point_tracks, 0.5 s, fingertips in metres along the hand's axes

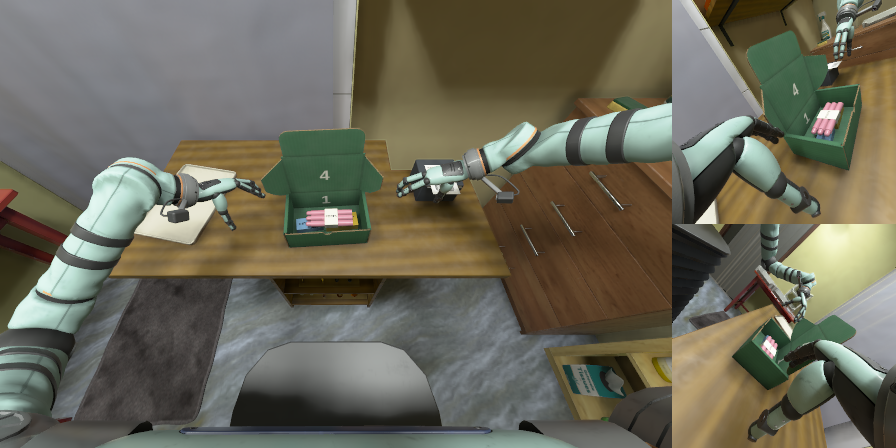R 200 -67 542, -26 44 86, -96 -16 -21, 81, tips 13 -10 103, 18 89 104, 3 89 105. L -208 -33 522, 36 57 74, -53 78 -35, 81, tips 13 10 103, 18 -89 104, 3 -89 105. Base. Head 0 48. Camera 1317, 0 -53 -85
0: (453.2, 162.2, 0.439)
1: (435.9, 199.3, 0.553)
2: (399.0, 191.6, 0.531)
3 thumb: (0.013, -0.010, 0.103)
4 index: (0.018, 0.089, 0.104)
5 middle: (0.003, 0.089, 0.105)
10: (205.6, 170.5, 0.434)
11: (231.1, 225.7, 0.505)
12: (259.8, 193.2, 0.540)
13 thumb: (0.013, 0.010, 0.103)
14 index: (0.018, -0.089, 0.104)
15 middle: (0.003, -0.089, 0.105)
base: (0.000, 0.000, 0.000)
head: (-0.001, 0.838)

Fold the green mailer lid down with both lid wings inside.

0: (449.0, 128.5, 0.490)
1: (428.4, 178.0, 0.584)
2: (396.5, 162.7, 0.555)
3 thumb: (0.013, -0.011, 0.104)
5 middle: (0.004, 0.090, 0.105)
10: (188.8, 142.3, 0.466)
11: (217.9, 198.5, 0.529)
12: (249.5, 169.9, 0.544)
13 thumb: (0.013, 0.011, 0.103)
